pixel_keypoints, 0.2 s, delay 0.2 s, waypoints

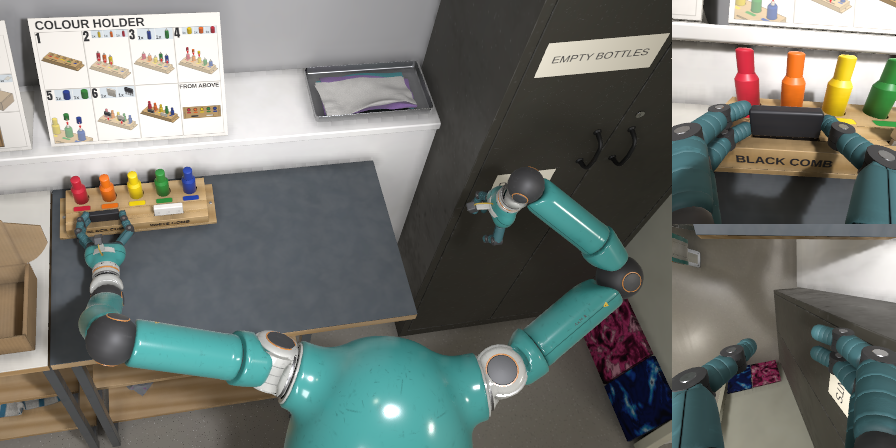R 339 -2 1621, -16 32 93, -16 -94 30, 53, tips 0 -36 145, 12 34 147, -12 34 147. L -560 -14 1705, -22 -79 58, 97 -13 20, 65, tips 0 43 145, 12 -39 146, -12 -38 146. Base. Camera 1526, 11 -55 -83

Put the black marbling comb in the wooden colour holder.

R666471500649522499642473500t500501500i500500500m500500500 L270550500289486500249494500t500503500i500496500m500496500 B500500500
